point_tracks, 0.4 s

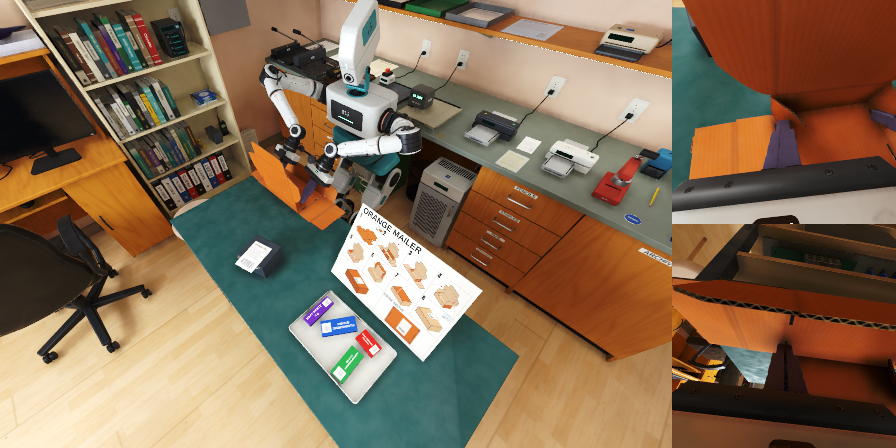R -299 -207 1355, -48 84 26, 70 54 -47, 2. L -148 -107 1239, -54 74 41, -65 -67 36, 0. Base. Camera 920, -2 -64 -77
0: (283.9, 157.9, 1.324)
1: (271.8, 179.2, 1.361)
2: (274.5, 181.3, 1.350)
10: (315.4, 177.0, 1.190)
11: (300.2, 197.5, 1.242)
12: (303.0, 200.3, 1.235)
base: (0.000, 0.000, 0.000)

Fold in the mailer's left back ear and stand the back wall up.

0: (283.7, 158.9, 1.327)
1: (272.2, 180.2, 1.365)
2: (274.6, 182.2, 1.356)
10: (306.5, 175.4, 1.200)
11: (292.3, 196.3, 1.251)
12: (295.0, 199.1, 1.243)
